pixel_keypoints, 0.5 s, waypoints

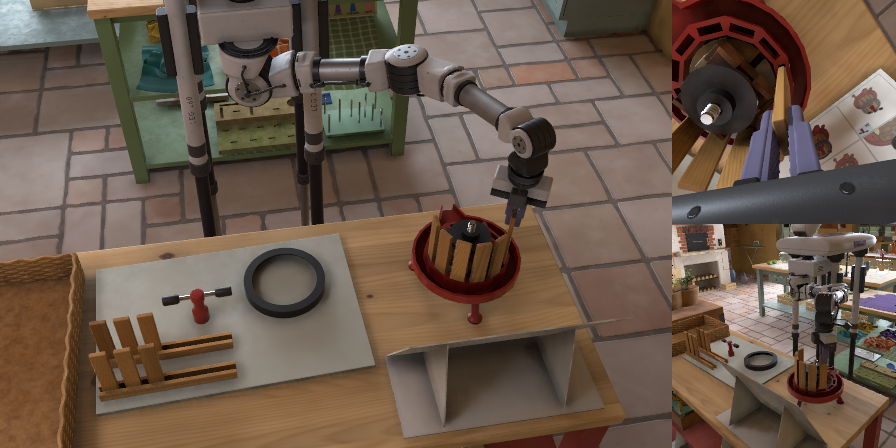R 369 -11 1627, 0 67 74, 94 26 -23, 9. Base. Camera 1439, 0 -67 -74

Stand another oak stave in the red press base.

R684433504670492503679496504 B500500500
